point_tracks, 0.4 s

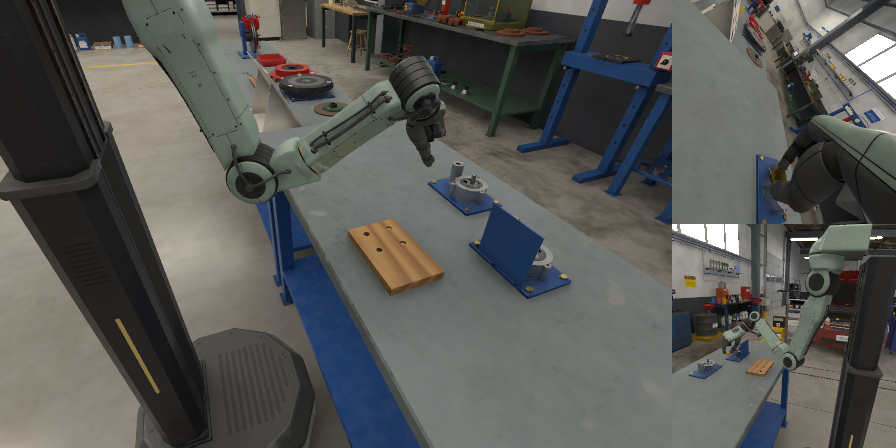R 218 -165 833, 36 69 63, 17 -71 68, 9, tips 20 36 148, 21 74 150, 8 54 76, -14 52 67. Base. Camera 518, 1 -80 -60
0: (416.1, 108.5, 0.757)
1: (426.8, 157.2, 0.823)
2: (426.6, 150.2, 0.843)
3: (0.020, 0.036, 0.148)
4: (0.021, 0.074, 0.150)
5: (0.008, 0.054, 0.076)
6: (-0.014, 0.052, 0.067)
base: (0.000, 0.000, 0.000)

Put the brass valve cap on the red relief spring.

0: (438.8, 100.7, 0.789)
1: (442.4, 148.9, 0.859)
2: (439.9, 145.0, 0.874)
3: (0.021, 0.048, 0.146)
4: (0.022, 0.065, 0.147)
